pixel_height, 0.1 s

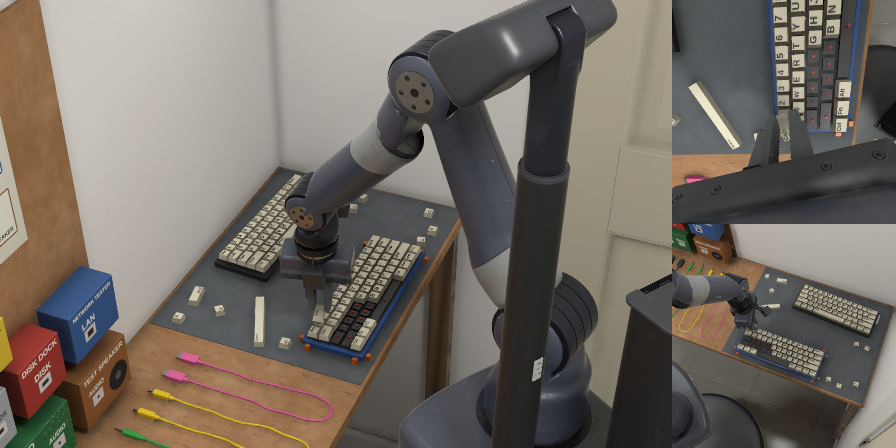R -44 1181 1386, 2 99 14, 99 0 -15, 14. Base. Camera 1252, -1 59 80, 100 2 0

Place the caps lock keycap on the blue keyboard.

R335312063500525500497 B500500500
